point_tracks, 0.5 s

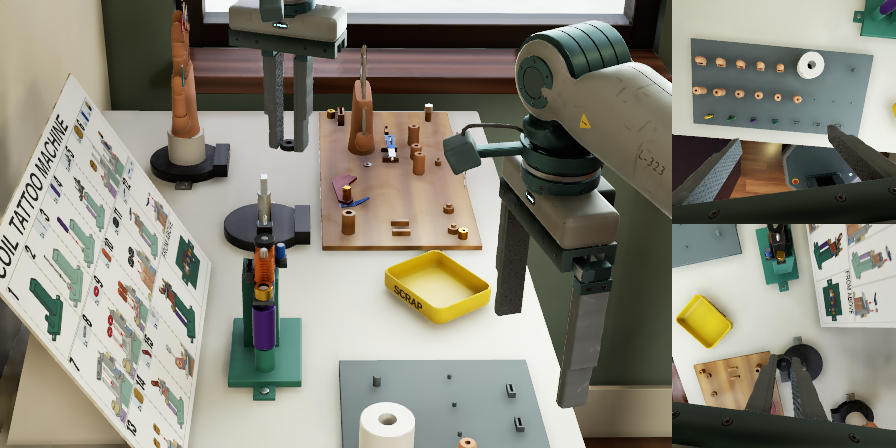R -57 -104 1357, -1 86 50, -95 -17 26, 20. L 180 107 993, -1 86 50, -26 -49 83, 128. Base. Camera 767, 1 -86 -50
0: (286.9, 43.3, 1.296)
1: (303.5, 139.3, 1.352)
2: (272.2, 134.5, 1.362)
10: (552.5, 226.4, 0.933)
11: (505.9, 297.9, 1.055)
12: (574.1, 394.6, 0.931)
base: (0.000, 0.000, 0.000)

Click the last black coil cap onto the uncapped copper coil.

0: (267.6, 64.5, 1.170)
1: (278.6, 167.0, 1.230)
2: (260.0, 166.4, 1.231)
10: (552.8, 226.8, 0.932)
11: (506.1, 298.1, 1.054)
12: (574.3, 395.1, 0.931)
